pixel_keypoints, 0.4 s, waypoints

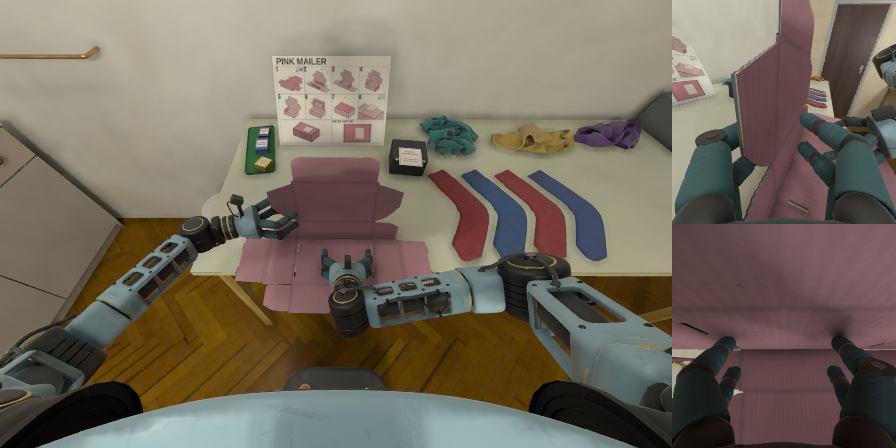R 27 94 646, 2 -29 96, -100 -1 1, 100, tips 19 -58 132, 19 57 131, -19 58 131, -19 -58 131. L -118 -26 621, 95 -23 23, 33 70 -64, 30, tips 19 24 131, 19 -22 130, -19 -24 131, -19 24 131. Base. Head 0 54. Camera 1389, 0 -58 -81

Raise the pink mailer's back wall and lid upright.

R510587513532553512486553511t503502500i500506499m500500500r500500500 L404521497454519481450489466t500500500i500499500m500501500r500500500 B500500500
